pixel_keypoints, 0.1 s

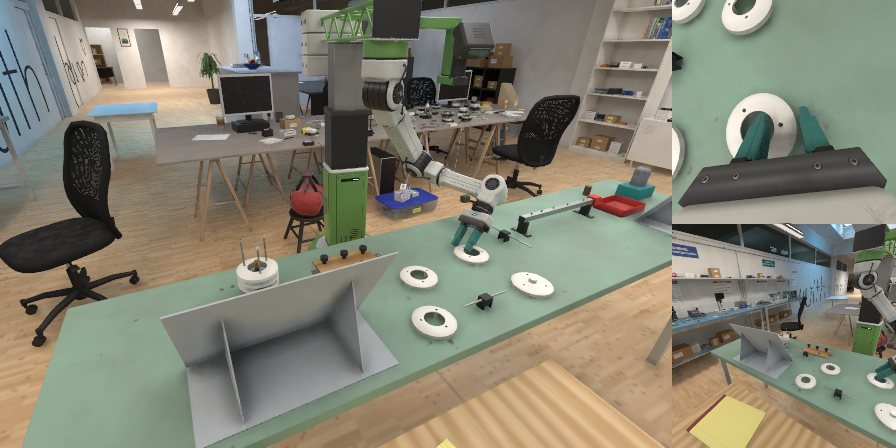R 426 71 1165, -50 87 -3, -52 -28 81, 42. Base. Camera 616, 0 -89 -45

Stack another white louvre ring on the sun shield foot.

R641484500627531514622528486 B500500500
